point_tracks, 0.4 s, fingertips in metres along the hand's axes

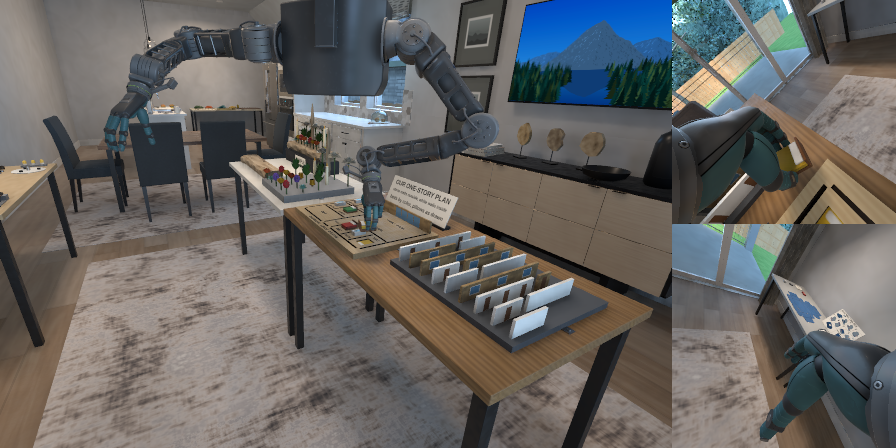R -564 -227 973, -2 93 37, -27 35 -90, 96, tips 15 -12 123, 21 106 124, 4 106 125, -13 107 122. L 108 -1 1142, -3 93 37, -14 -37 92, 35, tips 15 -20 124, 23 -70 125, 6 -71 125, -10 -43 56. Base. Camera 1366, 2 -93 -37
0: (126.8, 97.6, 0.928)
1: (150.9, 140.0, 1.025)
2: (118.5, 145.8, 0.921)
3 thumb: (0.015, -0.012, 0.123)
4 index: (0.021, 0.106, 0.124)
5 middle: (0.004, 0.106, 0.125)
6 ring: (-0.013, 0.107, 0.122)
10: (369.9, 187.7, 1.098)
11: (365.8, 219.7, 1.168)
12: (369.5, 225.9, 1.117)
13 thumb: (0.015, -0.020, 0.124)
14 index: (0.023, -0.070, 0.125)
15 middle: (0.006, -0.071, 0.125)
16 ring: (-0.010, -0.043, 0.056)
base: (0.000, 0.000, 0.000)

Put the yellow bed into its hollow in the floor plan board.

0: (126.7, 97.5, 0.929)
1: (150.8, 139.9, 1.025)
2: (118.4, 145.8, 0.921)
10: (368.2, 189.3, 1.176)
11: (363.6, 220.2, 1.237)
12: (369.7, 224.0, 1.203)
13 thumb: (0.016, -0.033, 0.121)
14 index: (0.022, -0.064, 0.124)
15 middle: (0.006, -0.064, 0.123)
